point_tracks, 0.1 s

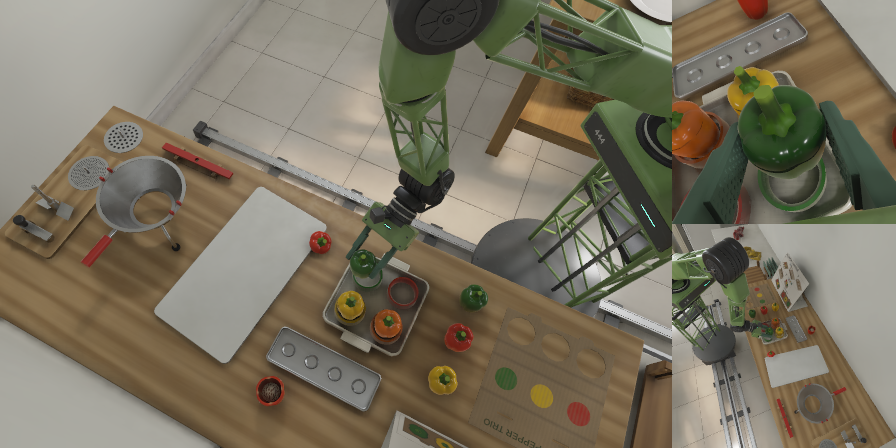R 55 95 1022, -56 80 23, -74 -60 29, 57. Base. Camera 1055, 1 -44 -90
0: (391.4, 222.7, 0.994)
1: (372.9, 276.5, 1.011)
2: (346.8, 254.8, 1.033)
base: (0.000, 0.000, 0.000)

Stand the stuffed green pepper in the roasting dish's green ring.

0: (396.7, 225.9, 1.012)
1: (378.1, 278.5, 1.029)
2: (353.2, 257.8, 1.050)
